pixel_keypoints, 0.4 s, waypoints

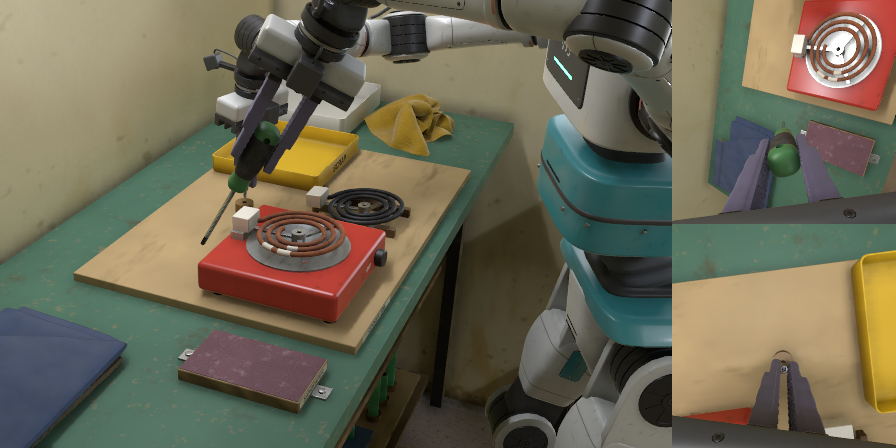R -155 -74 1514, -13 84 52, 61 -35 71, 10. L -100 -87 1089, -48 70 52, 88 42 23, 33. Base. Camera 714, 4 -89 -46

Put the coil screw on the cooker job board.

R415351503405446505413440501 L463279500426399497412388504 B500500500
